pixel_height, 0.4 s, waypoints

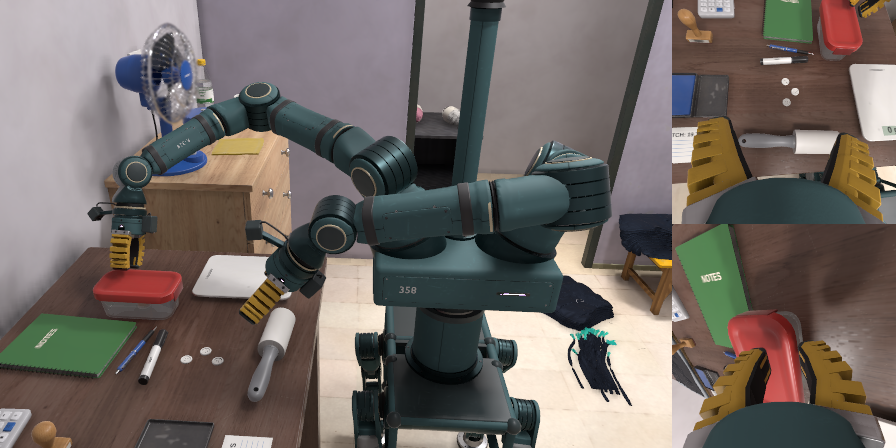R -447 607 972, -6 89 -46, 7 46 88, 32. L -122 514 724, -62 77 15, 23 0 97, 80. Camera 691, 0 46 89, 100 -1 0

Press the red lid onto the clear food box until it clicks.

R124248117500500500498 L260295177500500500499
